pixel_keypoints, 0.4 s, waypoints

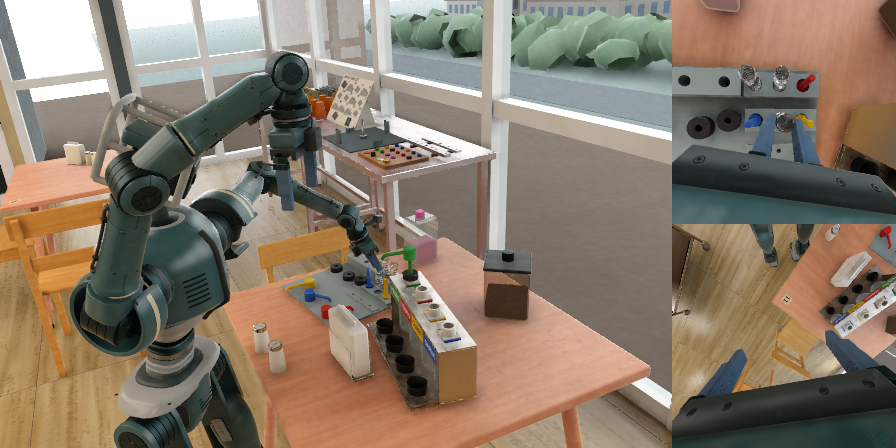R -63 -58 1033, 8 92 38, 30 -39 87, 110. L 133 136 1909, 45 76 47, 34 33 -88, 23. Base. Camera 1804, -8 -92 -38

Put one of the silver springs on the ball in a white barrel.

R456351500 L547483463564529465560523461 B500500500
